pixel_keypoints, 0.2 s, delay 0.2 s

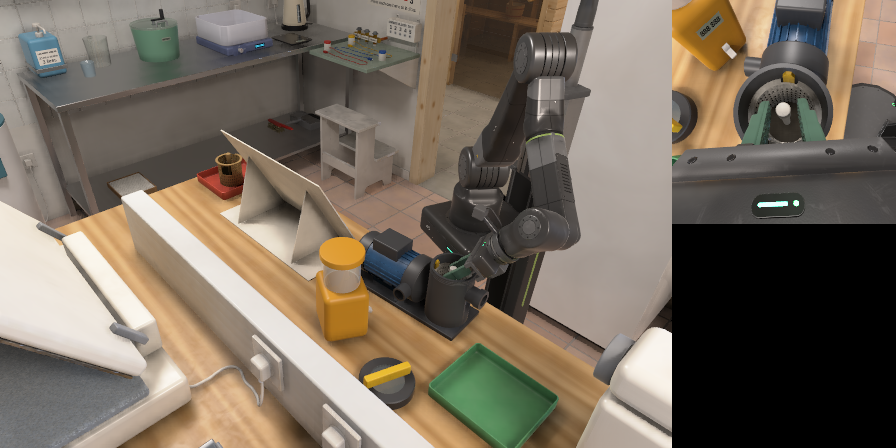R 259 106 1112, -57 42 70, 51 -49 71, 31. Base. Camera 854, 0 -82 -57

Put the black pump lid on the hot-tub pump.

R660532492613573495620556490 B500500500
